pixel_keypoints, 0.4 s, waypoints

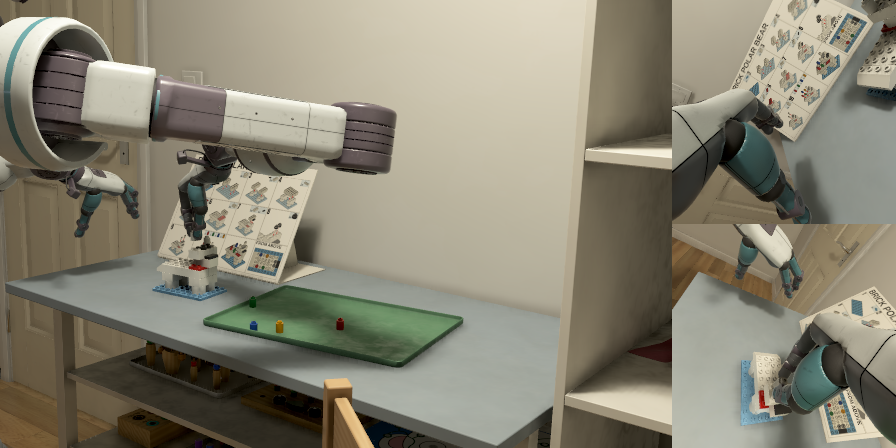R -317 14 1950, -5 98 22, -51 -21 83, 1, tips 22 43 153, 24 73 154, 9 56 78. L -551 -7 2091, -13 76 63, -76 34 -56, 119, tips 22 14 152, 30 -130 154, 6 -130 154. Camera 567, 3 -98 -20

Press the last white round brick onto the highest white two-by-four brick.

R357439503359518505356515502t501511497i502489496m500499501 L270435500246509500297480500
